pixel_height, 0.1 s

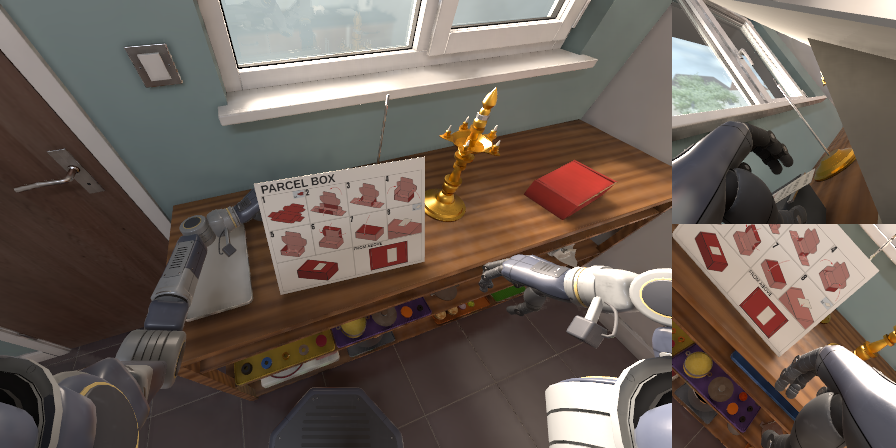R 332 480 209, 0 100 0, -50 0 86, 42, tips 15 18 124, 23 75 126, 6 75 125, -10 40 66, -22 39 59. L -155 538 514, 67 60 45, -49 80 -33, 42, tips 15 -18 124, 24 -75 125, 6 -75 125, -10 -40 66, -22 -39 60. Base. Head 0 50. Camera 633, 0 77 64, 100 0 0

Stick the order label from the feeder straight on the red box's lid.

R499296153500500500501t500500500r500500499l500500500 L290207084503499496501t500500500m500501500r500500500l500501499 B500500500
